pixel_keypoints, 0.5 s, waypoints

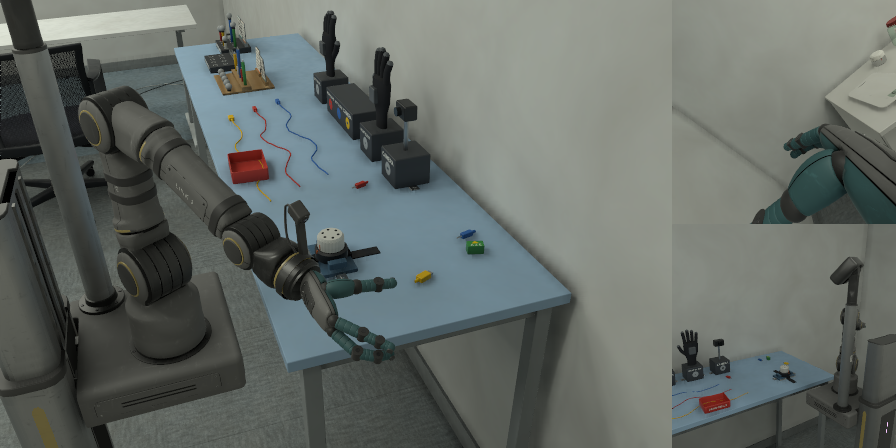R 63 111 779, 99 11 -2, -10 72 -69, 81, tips 13 -10 103, 18 89 104, 3 90 105. Base. Camera 795, -4 -85 -52

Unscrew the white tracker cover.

R529584583603566622596669672 B500500500
